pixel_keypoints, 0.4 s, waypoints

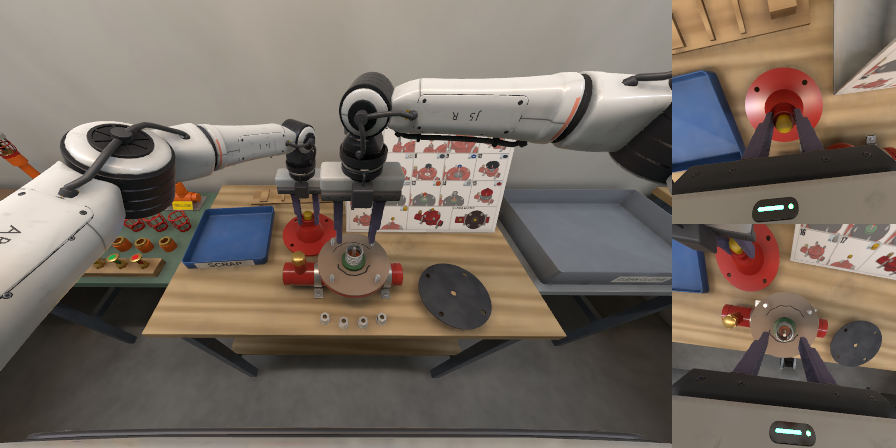R 41 25 472, 0 67 74, 100 0 0, 56. L -82 -13 670, 0 67 74, 100 0 0, 38. Base. Head 0 48. Camera 564, 0 -67 -74

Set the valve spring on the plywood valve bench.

R523451496500517497536517498 L469447505480493504464493504 E499500
